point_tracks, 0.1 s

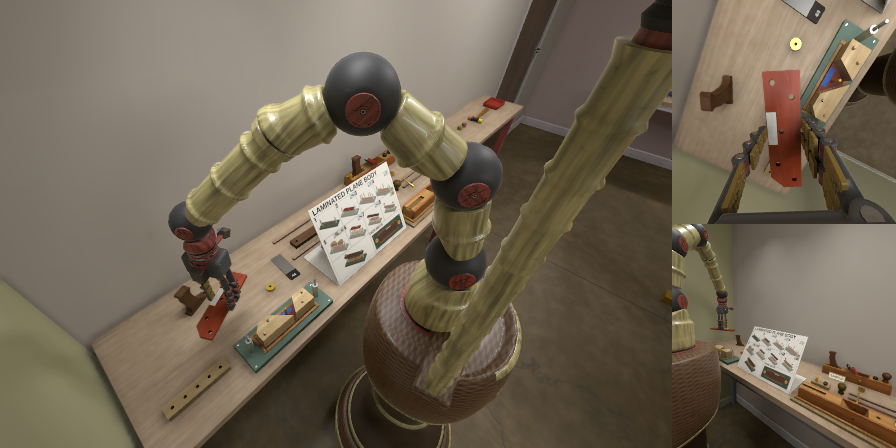R -303 193 809, -4 72 69, 97 18 -14, 53. Base. Camera 914, 2 -72 -69
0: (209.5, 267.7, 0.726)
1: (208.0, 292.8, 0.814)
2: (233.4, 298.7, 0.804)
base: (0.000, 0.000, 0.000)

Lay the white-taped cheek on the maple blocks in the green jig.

0: (234.3, 264.3, 0.741)
1: (233.7, 287.4, 0.834)
2: (253.0, 296.3, 0.816)
